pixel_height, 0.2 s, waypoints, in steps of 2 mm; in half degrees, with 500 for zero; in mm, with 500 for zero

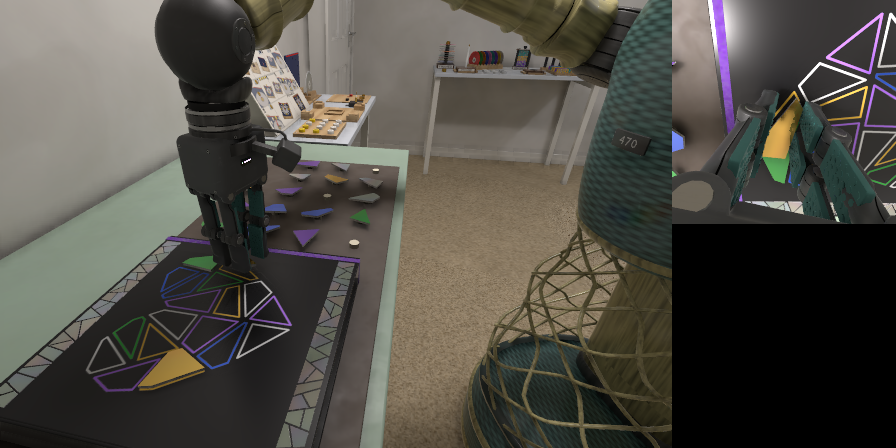R -120 248 374, 0 100 0, -46 0 -89, 23. Camera 1110, 0 50 87, 100 0 0

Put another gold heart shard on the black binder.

R239249430500500500496
